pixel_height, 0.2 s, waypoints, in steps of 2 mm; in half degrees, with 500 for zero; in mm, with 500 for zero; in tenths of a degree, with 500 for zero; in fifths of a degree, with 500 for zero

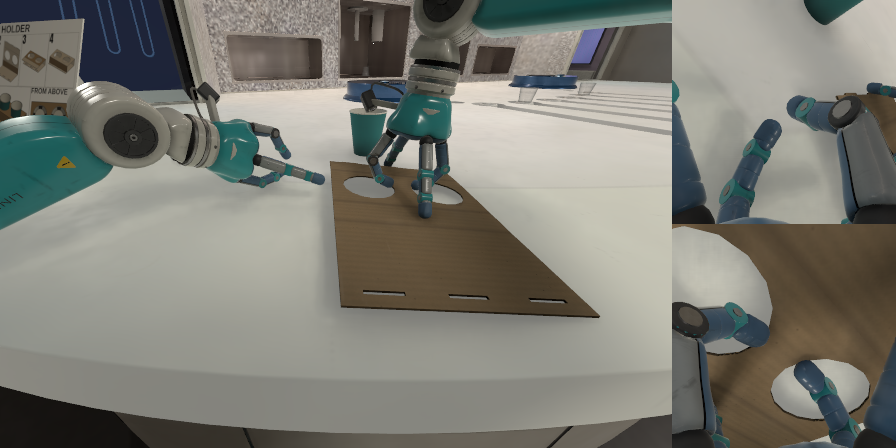R 99 158 361, -14 99 -4, 99 14 7, 27, tips 0 -21 111, 93 0 111, 0 19 111, -89 0 115. L -89 139 421, 57 41 71, 32 -91 27, 11, tips 0 12 123, 95 0 110, 0 -12 123, -95 0 110. Base. Head 0 31. Camera 1125, 0 52 85, 100 0 0

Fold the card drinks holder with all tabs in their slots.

R403182488500500510485t500504498i496500503m500494497r502500501 L284162493500500500499t500500500i502500498m500500499r498500498 E499499
